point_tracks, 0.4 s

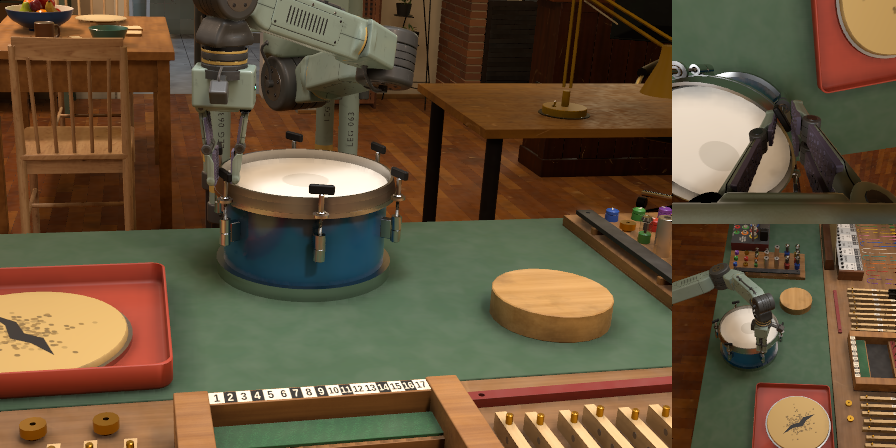R -159 -77 1324, -4 94 33, -100 -4 -2, 18. Base. Camera 554, 4 -94 -33
0: (223.5, 85.1, 1.285)
1: (236.6, 169.4, 1.325)
2: (209.8, 168.3, 1.324)
base: (0.000, 0.000, 0.000)

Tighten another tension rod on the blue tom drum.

0: (224.6, 85.5, 1.283)
1: (242.7, 170.2, 1.322)
2: (205.9, 168.5, 1.323)
